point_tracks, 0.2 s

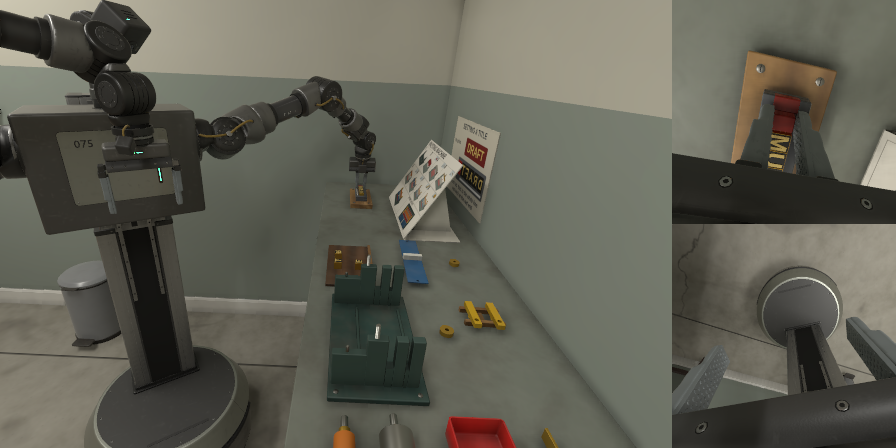R -386 -45 712, -4 91 41, -85 18 -49, 110. L 109 -173 1534, -3 83 56, 100 4 -1, 20. Base. Camera 517, 4 -91 -41
0: (134.8, 142.0, 0.663)
1: (180.2, 196.5, 0.744)
2: (109.0, 206.2, 0.680)
10: (361.7, 158.2, 1.467)
11: (364.2, 183.8, 1.534)
12: (355.2, 183.4, 1.534)
base: (0.000, 0.000, 0.000)

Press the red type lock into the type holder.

0: (135.7, 141.9, 0.664)
1: (180.9, 196.5, 0.745)
2: (109.8, 206.0, 0.681)
10: (361.7, 160.8, 1.471)
11: (361.8, 186.1, 1.539)
12: (357.3, 185.9, 1.539)
